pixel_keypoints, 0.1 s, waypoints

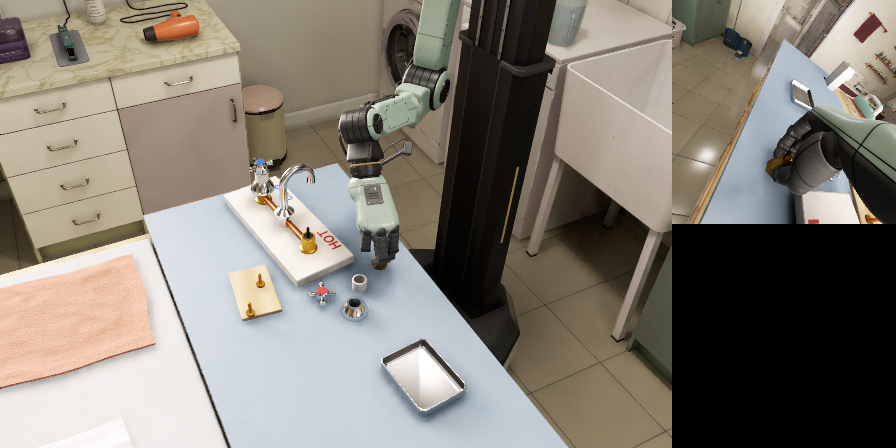R 92 58 1351, 0 76 65, 19 63 -75, 12, tips 20 39 148, 31 69 150, 8 71 149, -13 52 68. Base. Camera 957, 0 -76 -65

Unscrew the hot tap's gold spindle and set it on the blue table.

R546473499541536496544545503t502515496i499491497m499494498r500500500 B500500500
